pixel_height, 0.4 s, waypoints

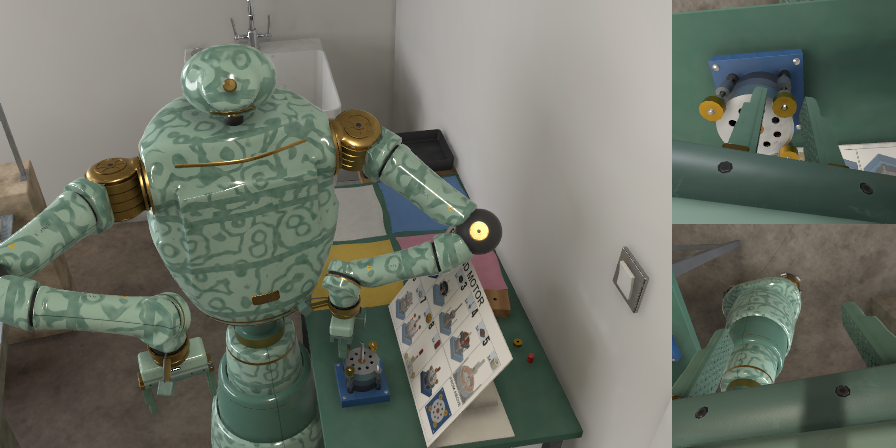R -304 1060 806, 1 100 1, -94 1 -33, 98. L -9 1228 1065, -1 100 1, 16 0 99, 31. Base. Camera 1335, -2 63 77, 100 2 0

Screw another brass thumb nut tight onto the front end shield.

R182396275 L344345107500500500486 B500500500
